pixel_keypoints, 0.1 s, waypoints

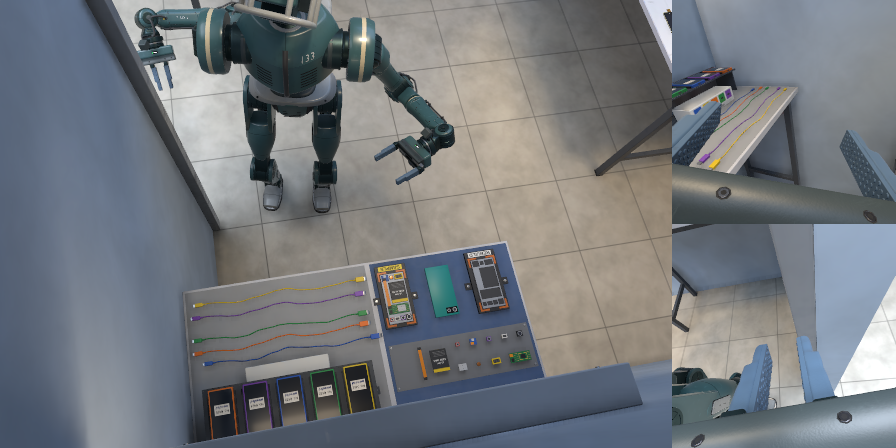R -563 -456 1710, 18 92 35, -96 24 -13, 24. L 162 -170 1586, -85 50 -15, -49 -66 57, 110. Base. Camera 2515, 5 -33 -94

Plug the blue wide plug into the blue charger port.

R321237500338291500325295500 L583388500
